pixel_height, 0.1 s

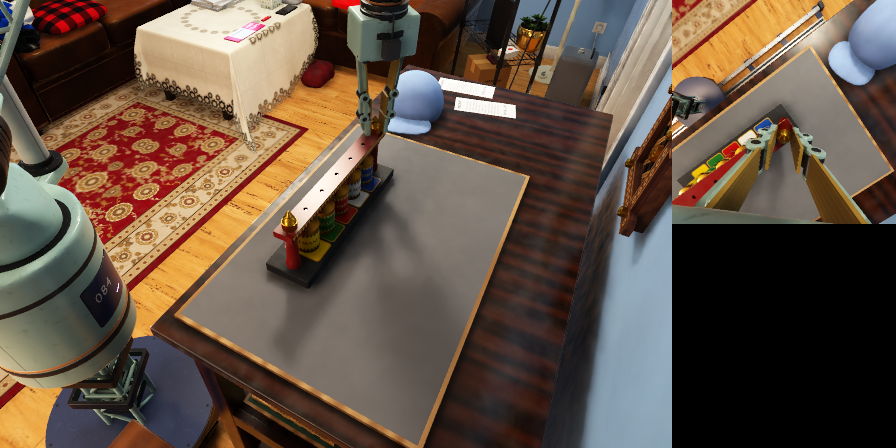R 90 543 862, 0 100 0, 96 0 29, 27. Camera 707, 0 71 70, 100 0 0

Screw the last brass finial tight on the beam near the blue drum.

R374120165500540500491
